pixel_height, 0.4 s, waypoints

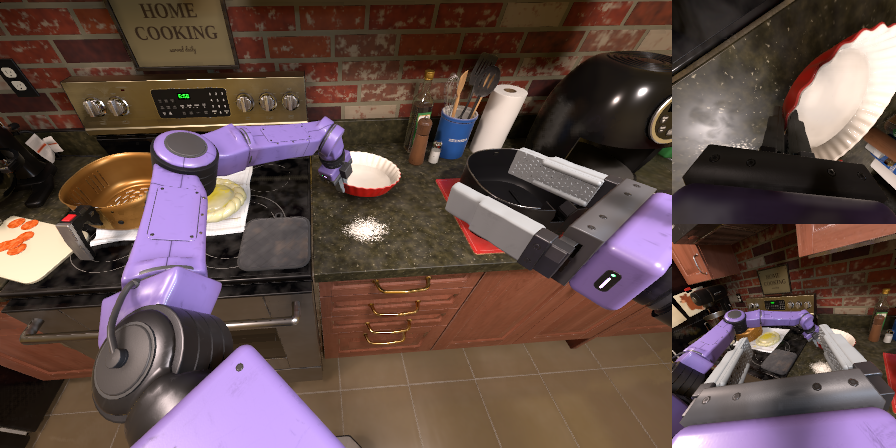R 156 162 212, -57 7 82, 82 1 57, 94. L 18 529 672, 20 94 27, 55 -34 77, 8. Camera 587, 0 72 69, 100 0 0

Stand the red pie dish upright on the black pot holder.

R496182425 L328210090489501508492
